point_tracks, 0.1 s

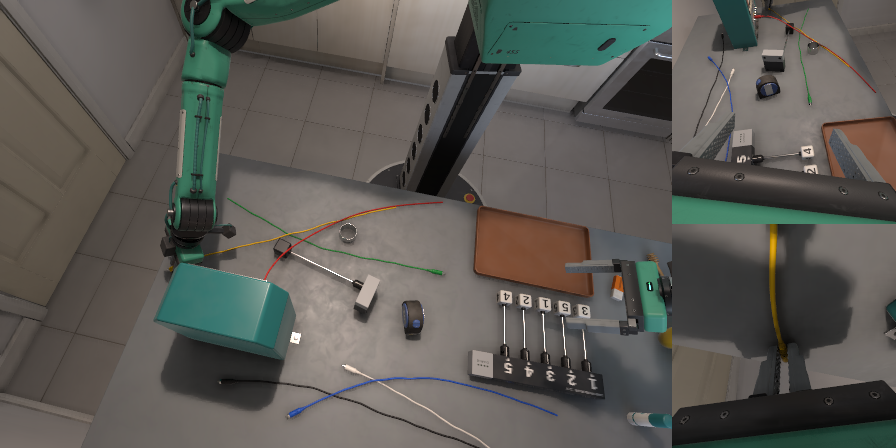R -383 97 898, -46 57 68, 47 81 -36, 10. L 429 127 676, -81 9 58, 36 -71 60, 110. Base. Camera 1662, 3 -42 -91
0: (185.1, 236.3, 0.817)
1: (173.8, 258.3, 0.904)
2: (177.8, 268.8, 0.893)
10: (659.8, 294.7, 0.606)
11: (571.7, 265.1, 0.715)
12: (573.5, 324.6, 0.636)
base: (0.000, 0.000, 0.000)

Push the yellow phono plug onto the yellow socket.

0: (184.7, 235.6, 0.814)
1: (174.1, 259.5, 0.899)
2: (176.7, 266.5, 0.892)
10: (659.6, 294.8, 0.606)
11: (571.6, 265.2, 0.715)
12: (573.3, 324.7, 0.636)
